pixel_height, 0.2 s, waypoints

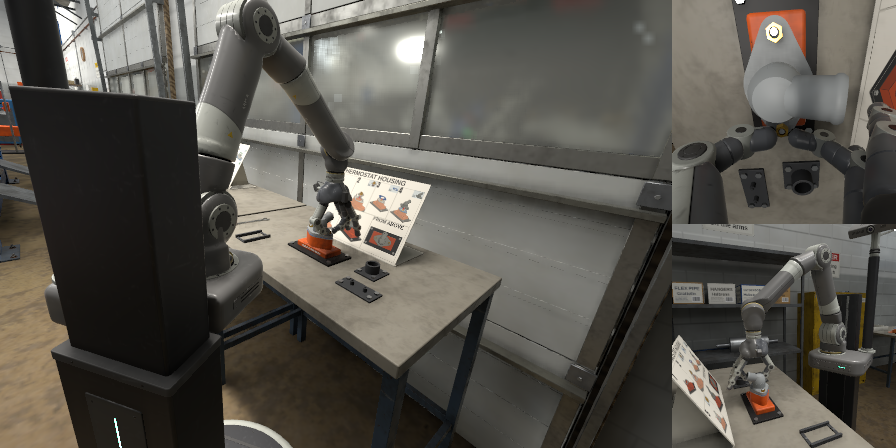R 10 348 948, 0 100 -1, 79 0 61, 11, tips 0 -20 158, 30 103 174, 0 15 160, -30 95 176. Base. Camera 435, 3 31 95, 100 -8 0

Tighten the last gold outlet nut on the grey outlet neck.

R332233086500489500508t500496500i500512492m500504500r500517491 B500500500
